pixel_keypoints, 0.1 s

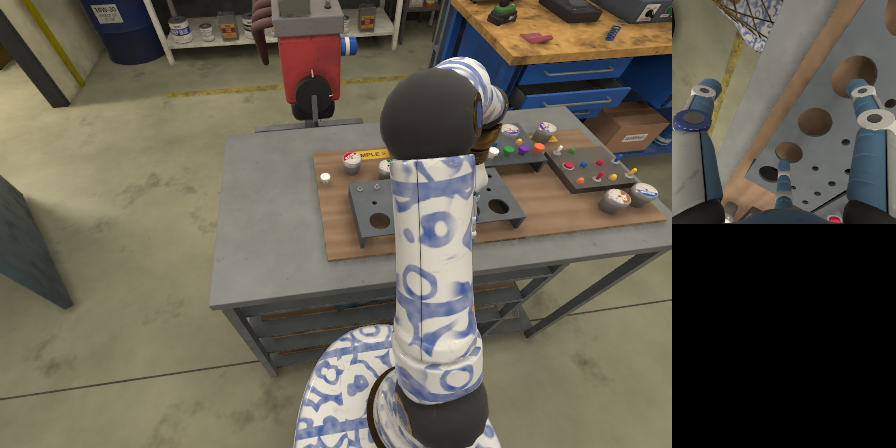R 271 -20 733, 2 75 66, -14 -65 75, 142, tips 0 -82 147, 71 41 147, -71 41 147. Base. Camera 1542, 0 -60 -80

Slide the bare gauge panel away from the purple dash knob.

R624427526628527518600464520t500500500m500500500 B500500500
